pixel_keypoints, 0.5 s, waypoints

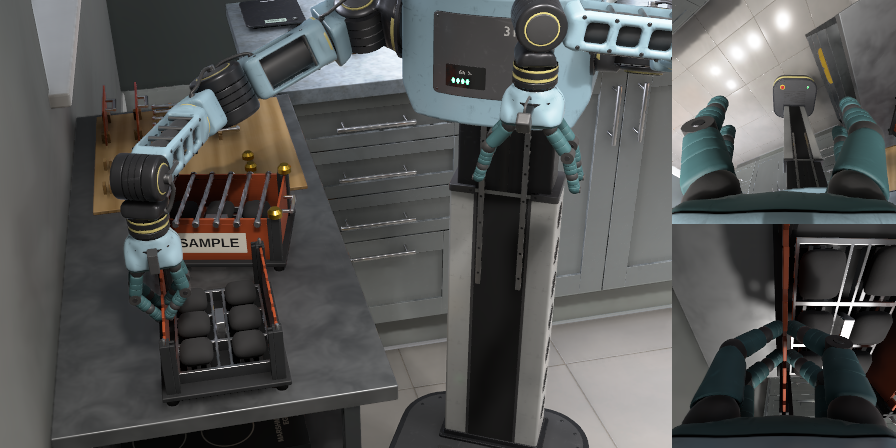R -261 123 1504, 5 85 52, 98 -14 14, 0, tips 19 -7 131, 19 8 131, -19 8 131, -19 -7 131. L 268 -72 1389, 4 86 52, -94 -14 30, 112, tips 19 66 131, 19 -66 131, -19 -66 131, -19 66 131. Base. Camera 960, -4 -86 -51

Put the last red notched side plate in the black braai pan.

R315520500315622499339617501t500491500i500508500m500508500r500491500 B500500500
